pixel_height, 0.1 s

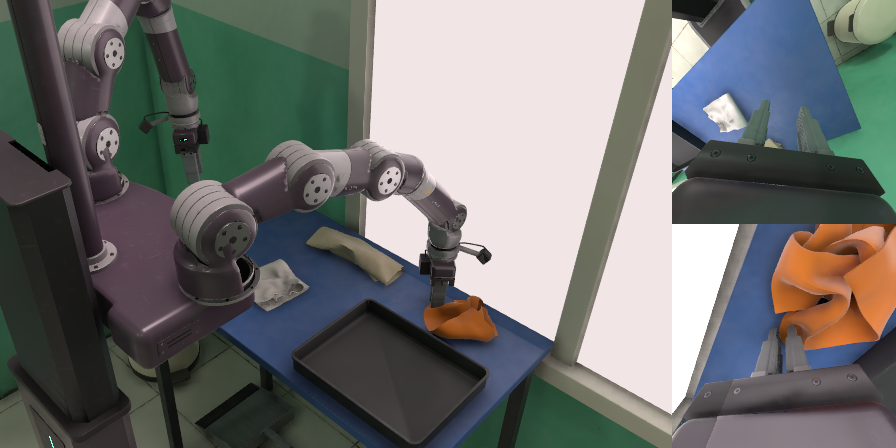R 238 1027 1174, 0 100 -4, -2 -4 -100, 12. L -316 845 1399, 7 100 -6, -4 6 100, 39. Base. Camera 1041, 1 58 82, 100 -1 0

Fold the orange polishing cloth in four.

R436301010500501500497 L194172196 B500500500
